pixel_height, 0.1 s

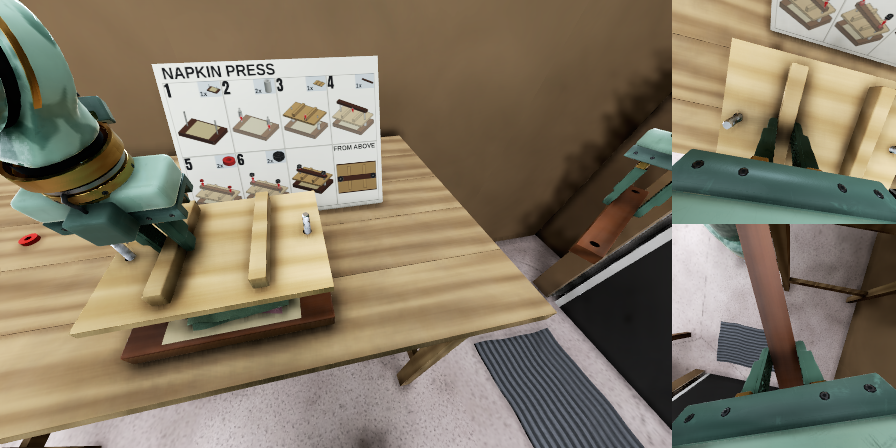R 547 277 322, -17 98 -12, -57 1 82, 33. L -212 228 188, -3 98 20, 98 -1 20, 20. Base. Head -12 46. Camera 353, 0 72 70, 100 0 0

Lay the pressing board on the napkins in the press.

R625203077500500500467 L176243122500500499481 B500500500
